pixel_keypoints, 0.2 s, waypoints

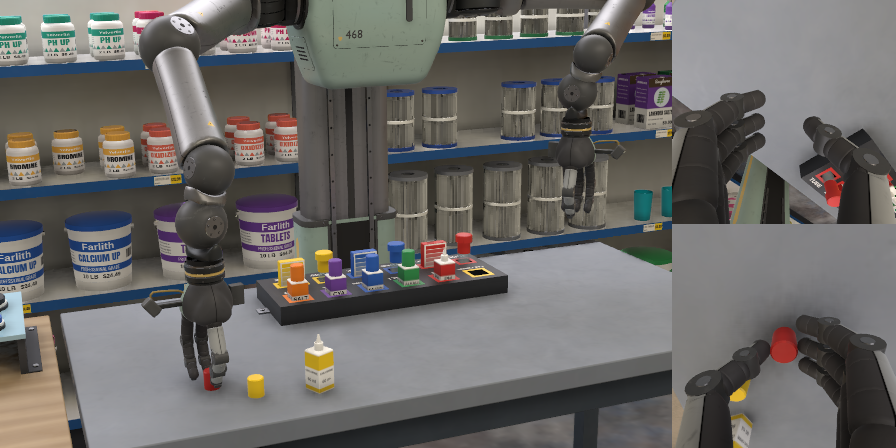R -190 225 1461, 3 97 24, -42 -21 88, 25, tips 0 -22 145, 23 20 146, 0 20 147, -23 21 147. L 484 -35 1943, 3 97 24, -43 23 -87, 36, tips 0 28 145, 23 -26 147, 0 -26 147, -23 -25 147. Base. Camera 608, -3 -97 -25

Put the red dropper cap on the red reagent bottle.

R371606500380724502372710498t500507498i500497499m500496499r500496499 L737386500732476501738468499t500500500i500500500m500500500r500500500 B500500500
